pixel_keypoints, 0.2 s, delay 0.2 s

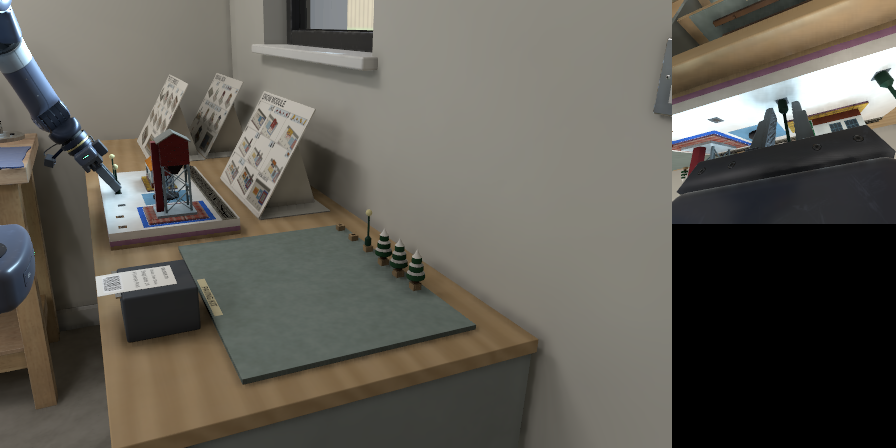R -568 -101 1449, 50 72 48, -40 -30 87, 25. Base. Camera 452, 1 -94 -33

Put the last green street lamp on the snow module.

R233358458269419456268413462
